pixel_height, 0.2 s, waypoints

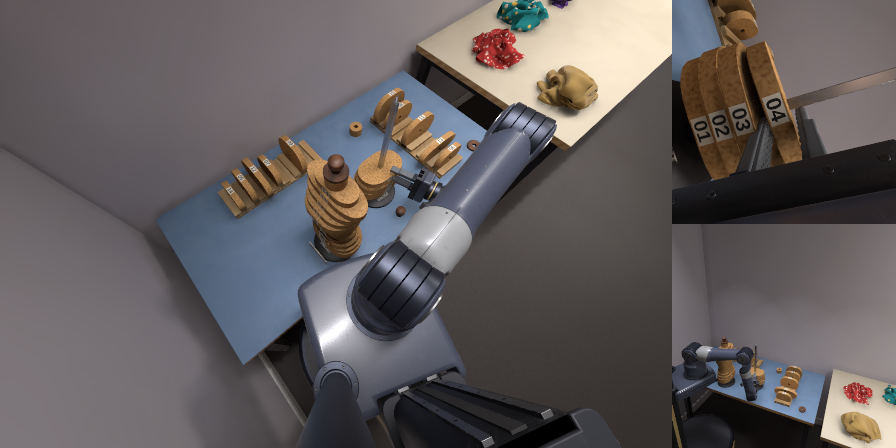R 186 735 523, -86 -1 51, 1 -100 0, 26. Base. Camera 876, 0 91 42, 100 0 0

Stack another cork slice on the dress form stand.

R399175141500500499513 B500500500
